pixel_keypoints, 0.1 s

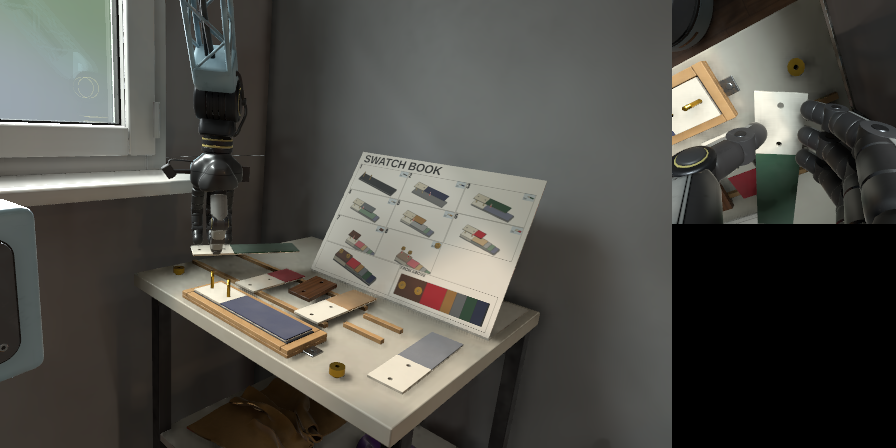R -250 30 960, -9 97 24, -36 -25 90, 32, tips 0 -31 176, 30 25 178, 0 25 178, -30 25 178. Camera 1158, 9 -97 -24

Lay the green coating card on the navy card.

R382433466379525472382518462t500521493i500491497m500489496r500491497
